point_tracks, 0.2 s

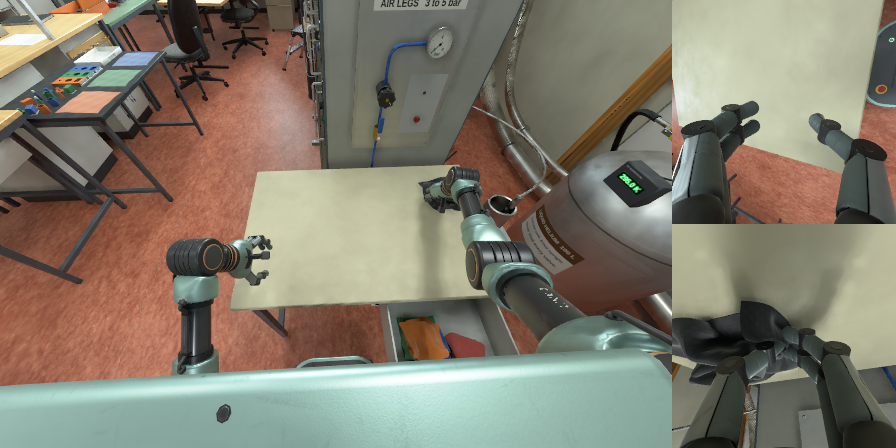R 382 -103 908, 5 12 99, -98 -16 7, 0, tips 0 -7 146, 12 6 147, -12 5 148. L -201 101 648, 23 17 96, 4 98 -19, 55, tips 0 37 145, 12 -35 147, -12 -35 146. Base. Head -3 55. Camera 1492, 0 -57 -82
0: (444.6, 188.7, 0.789)
1: (434.3, 197.3, 0.907)
2: (429.1, 196.5, 0.909)
3: (0.000, -0.007, 0.146)
4: (0.012, 0.006, 0.147)
5: (-0.012, 0.005, 0.148)
10: (236.1, 257.7, 0.533)
11: (263.4, 272.5, 0.641)
12: (263.7, 245.5, 0.654)
13: (0.000, 0.037, 0.145)
14: (0.012, -0.035, 0.147)
15: (-0.012, -0.035, 0.146)
base: (0.000, 0.000, 0.000)
head: (-0.051, 0.960)

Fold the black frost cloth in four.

0: (434.6, 191.0, 0.774)
1: (426.5, 200.8, 0.891)
2: (421.2, 200.2, 0.893)
3: (0.000, 0.009, 0.138)
4: (0.012, -0.005, 0.142)
5: (-0.012, -0.009, 0.141)
10: (235.7, 257.9, 0.532)
11: (263.2, 272.6, 0.640)
12: (263.5, 245.6, 0.654)
14: (0.012, -0.036, 0.147)
head: (-0.053, 0.961)
